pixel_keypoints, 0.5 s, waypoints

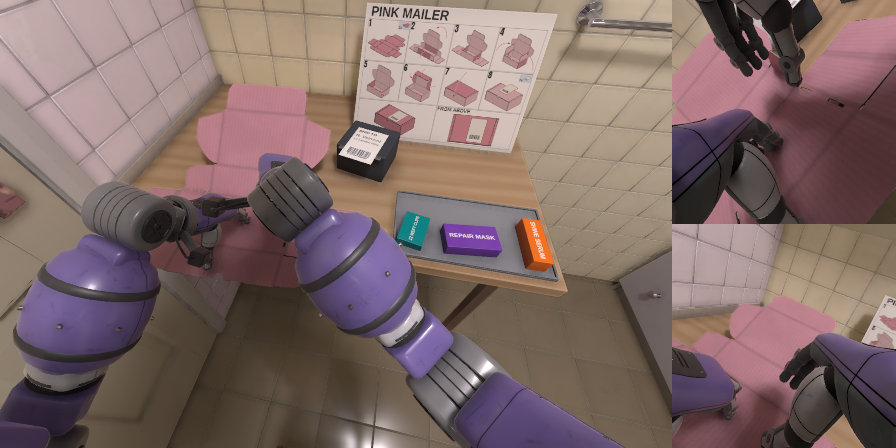R -124 -47 503, -29 39 87, -5 -92 39, 58, tips 15 10 124, 21 83 125, 4 83 125, -13 83 121. L -214 31 543, -14 56 81, -39 72 -57, 96, tips 15 12 123, 21 -106 124, 4 -107 125, -13 -107 122. Base. Head 7 53. Camera 1285, 0 -61 -79

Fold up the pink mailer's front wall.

R429424479425506491424443486t500501500i500500500m500500500r500500500 L374447494369536500403490477t500481501i500518501m500513500r500514500 B500500500
